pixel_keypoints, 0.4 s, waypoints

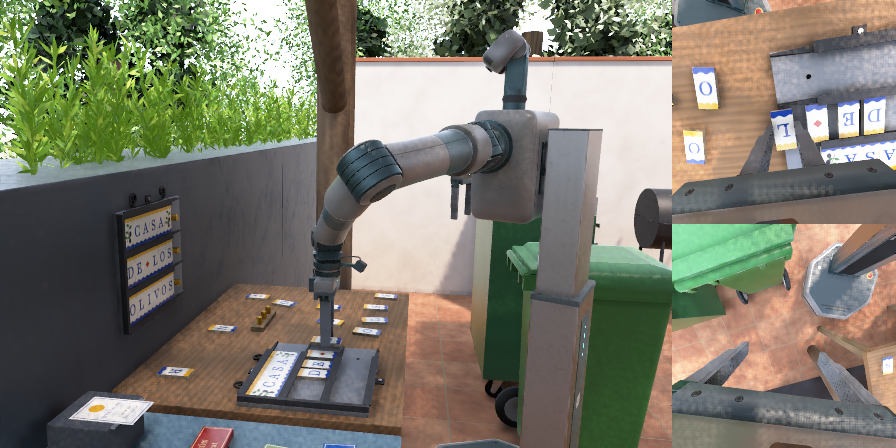R 478 -38 2078, -2 98 18, -56 14 -82, 128. L -23 288 1377, -1 98 18, -14 18 -97, 37. Base. Camera 1367, 1 -98 -18

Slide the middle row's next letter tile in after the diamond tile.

R625437500 L487613474486688477489676471 B500500500
